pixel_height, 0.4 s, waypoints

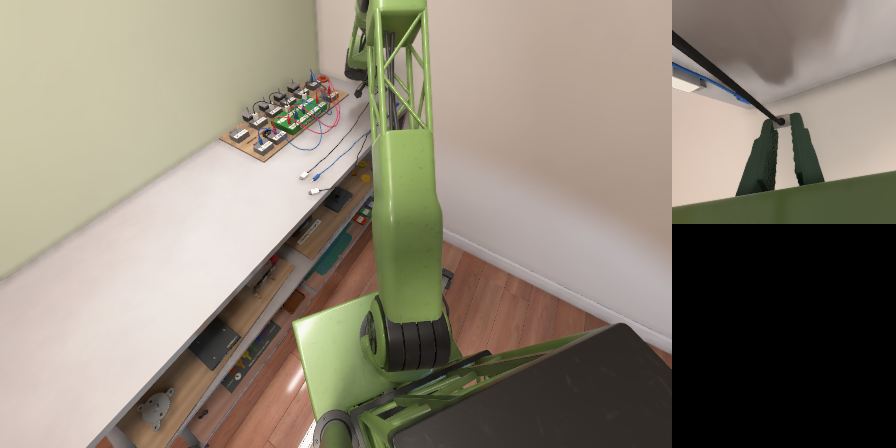R 215 567 1125, 57 65 50, -67 0 75, 17. Base. Head -20 55. Camera 632, 0 82 57, 100 0 0

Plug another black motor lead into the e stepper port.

R374078108487522518483 B500500500 E500500
